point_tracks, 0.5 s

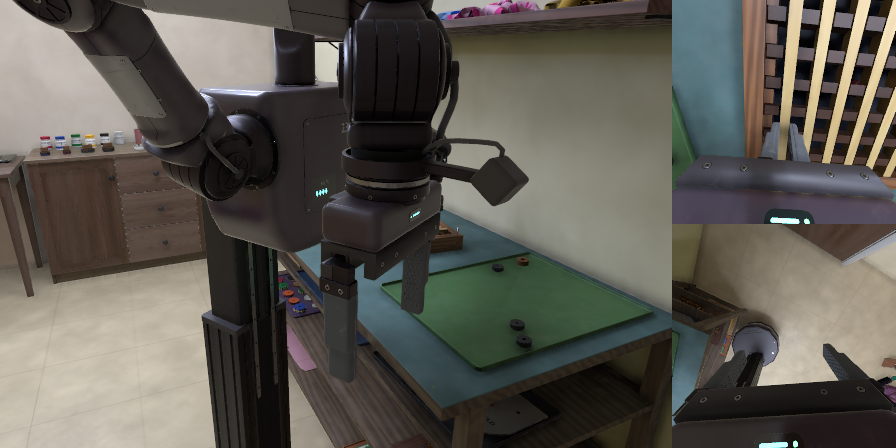R 39 88 404, 0 94 34, -57 28 -78, 110. L 297 13 1564, -3 94 33, -30 -32 90, 12. Base. Camera 608, 0 -94 -34
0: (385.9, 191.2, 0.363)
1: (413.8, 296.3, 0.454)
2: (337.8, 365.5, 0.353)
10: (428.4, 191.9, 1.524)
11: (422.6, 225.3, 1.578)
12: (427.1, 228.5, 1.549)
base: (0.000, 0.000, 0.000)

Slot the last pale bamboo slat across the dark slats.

0: (385.5, 191.2, 0.363)
1: (413.5, 296.3, 0.454)
2: (337.4, 365.6, 0.353)
10: (426.5, 193.5, 1.525)
11: (422.7, 227.4, 1.574)
12: (425.5, 229.4, 1.556)
